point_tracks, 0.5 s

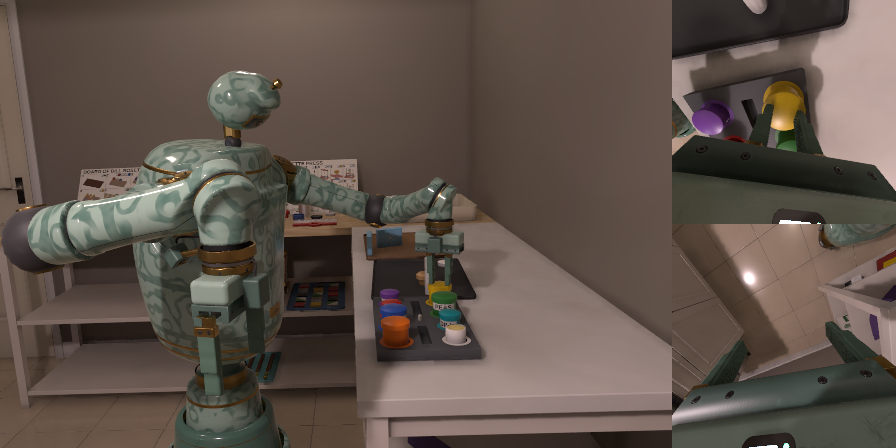R -124 174 706, 5 98 18, 27 -19 94, 110. L 257 138 1393, 5 98 19, 89 5 -46, 30. Base. Camera 490, -4 -98 -19
0: (228.2, 269.0, 0.685)
1: (211.3, 385.4, 0.645)
2: (256.9, 341.7, 0.767)
10: (438.3, 231.2, 1.371)
11: (448.7, 279.5, 1.382)
12: (429.1, 277.7, 1.405)
base: (0.000, 0.000, 0.000)

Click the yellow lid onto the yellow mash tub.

0: (228.6, 269.2, 0.685)
1: (211.7, 385.6, 0.645)
2: (257.3, 341.9, 0.768)
10: (438.1, 238.2, 1.374)
11: (448.4, 286.4, 1.386)
12: (428.9, 284.4, 1.408)
